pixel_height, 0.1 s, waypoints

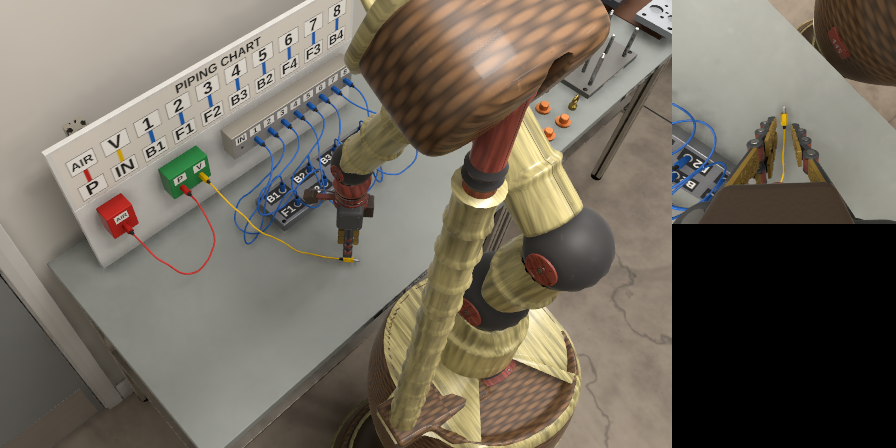R 56 1218 777, 1 100 0, -5 0 -100, 23. Base. Camera 1287, 2 83 56, 100 -2 0

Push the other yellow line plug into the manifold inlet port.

R342253028500503501500 B500500500
